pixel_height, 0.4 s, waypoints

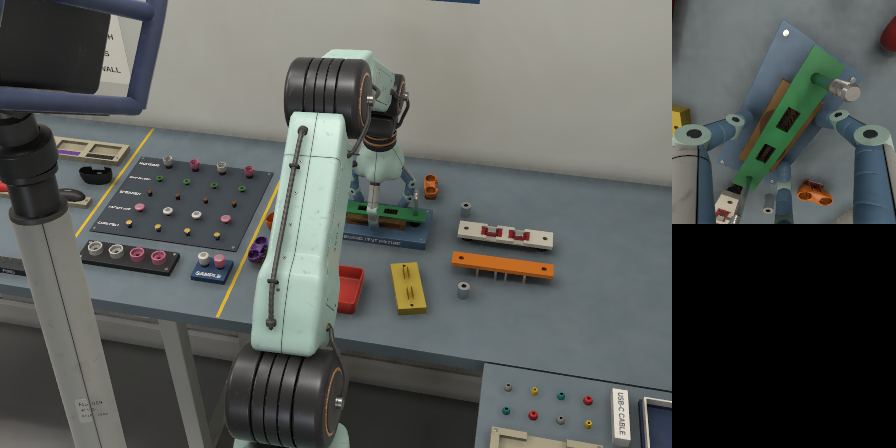R 59 962 1171, 0 100 -1, 22 1 98, 79, tips 0 -48 147, 41 24 146, -41 24 146. Base. Camera 1002, -1 65 76, 100 2 0

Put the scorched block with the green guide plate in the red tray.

R378207039500500500490t500505500i496497500m504497500 B500500500
